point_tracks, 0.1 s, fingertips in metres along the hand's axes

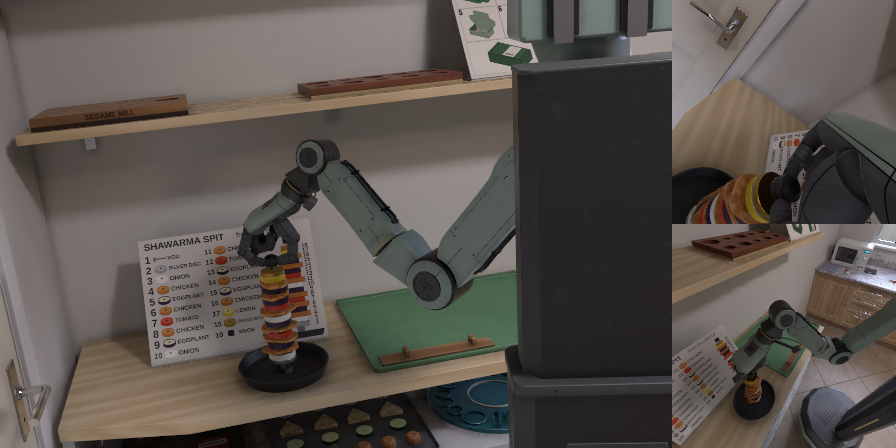R -136 87 1512, 10 90 43, -99 6 11, 12, tips 22 34 129, 24 76 131, 8 53 80, -13 49 71. Base. Camera 1617, -9 -96 -28
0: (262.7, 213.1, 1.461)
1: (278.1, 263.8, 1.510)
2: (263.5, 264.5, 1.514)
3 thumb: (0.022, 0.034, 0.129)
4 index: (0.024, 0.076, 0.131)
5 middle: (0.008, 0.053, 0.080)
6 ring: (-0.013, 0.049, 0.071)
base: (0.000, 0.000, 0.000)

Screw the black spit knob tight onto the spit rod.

0: (259.3, 213.4, 1.462)
1: (275.1, 264.6, 1.507)
2: (267.1, 263.9, 1.516)
3 thumb: (0.023, 0.042, 0.125)
4 index: (0.025, 0.066, 0.126)
5 middle: (0.008, 0.053, 0.077)
6 ring: (-0.013, 0.050, 0.068)
